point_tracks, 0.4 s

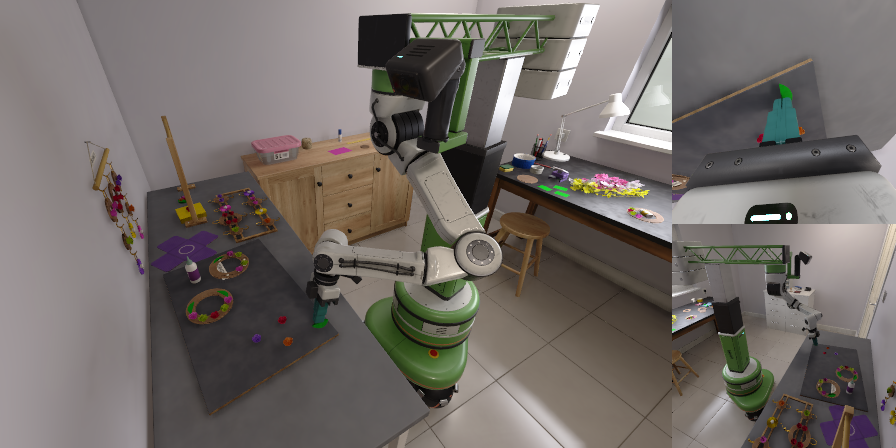R -49 263 848, -17 92 35, 42 39 -82, 0. Base. Camera 727, -2 -84 -55
0: (324.5, 279.8, 0.806)
1: (316.4, 314.0, 0.856)
2: (319.0, 318.5, 0.840)
base: (0.000, 0.000, 0.000)

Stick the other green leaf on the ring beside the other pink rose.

0: (300.1, 260.3, 0.836)
1: (293.5, 295.6, 0.880)
2: (295.4, 299.6, 0.862)
